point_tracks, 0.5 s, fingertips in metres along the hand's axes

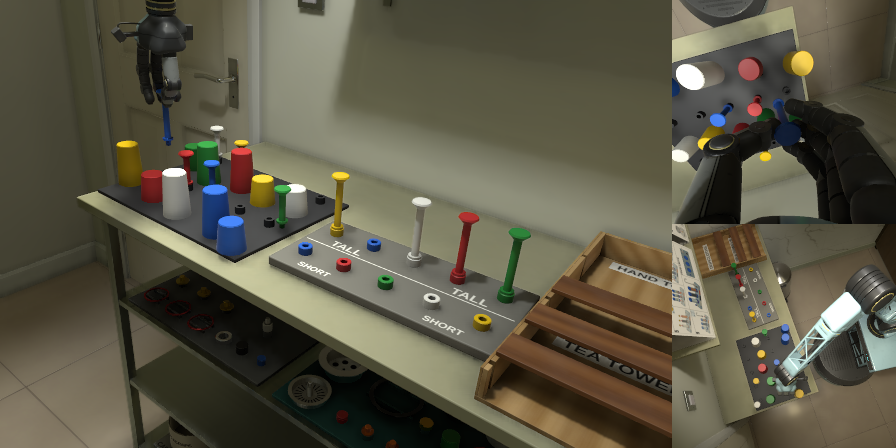R -380 -285 1251, -12 84 53, -55 -51 67, 9, tips 0 -15 174, 30 9 175, 0 18 178, -30 9 175. Camera 540, 6 -90 -44
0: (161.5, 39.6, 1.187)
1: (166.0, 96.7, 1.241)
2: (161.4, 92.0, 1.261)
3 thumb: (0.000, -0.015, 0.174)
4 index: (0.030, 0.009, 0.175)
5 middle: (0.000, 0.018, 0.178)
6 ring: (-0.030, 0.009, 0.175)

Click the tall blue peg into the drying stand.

0: (198.5, 32.5, 1.107)
1: (200.5, 93.0, 1.164)
2: (196.8, 89.7, 1.178)
3 thumb: (0.000, -0.006, 0.170)
4 index: (0.030, 0.008, 0.175)
5 middle: (0.000, 0.004, 0.174)
